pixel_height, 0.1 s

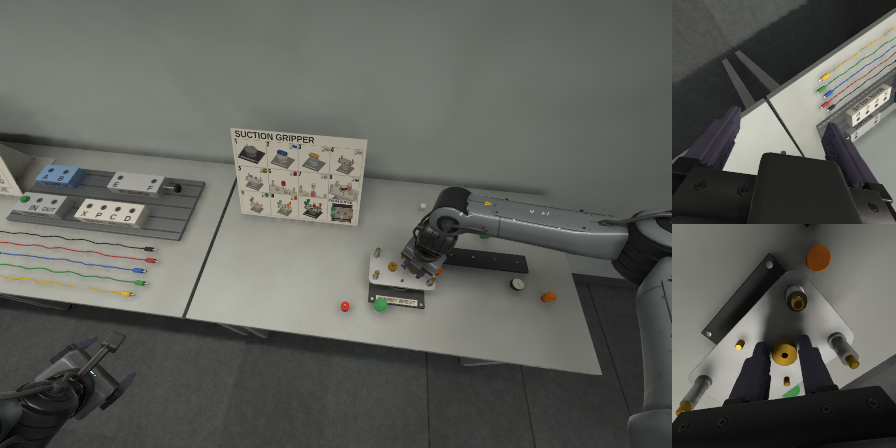R 222 741 267, 0 100 0, 76 0 -65, 33. L -454 607 23, -32 88 35, -64 -47 61, 94. Base. Camera 849, 0 87 49, 100 0 0

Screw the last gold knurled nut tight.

R413267109500445500500 L106361243 B500500500
